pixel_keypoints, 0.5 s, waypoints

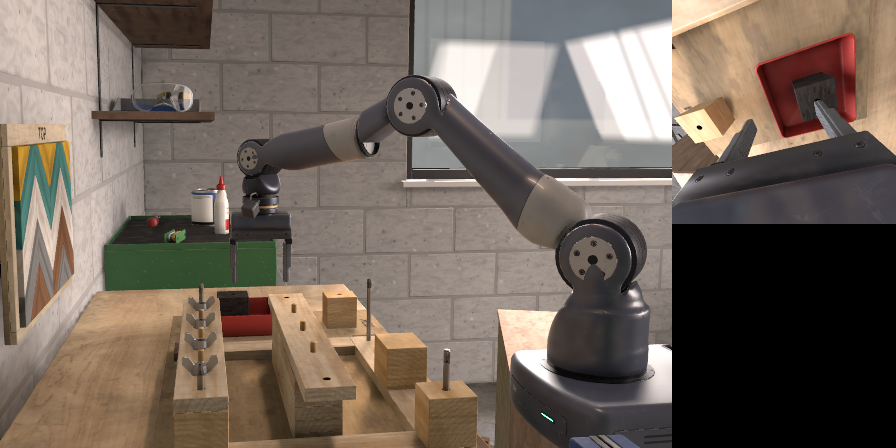R -143 98 1452, -1 99 13, -99 1 -17, 85. Base. Camera 403, 1 -99 -13

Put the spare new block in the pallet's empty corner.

R503491511530582511475584511 B500500500
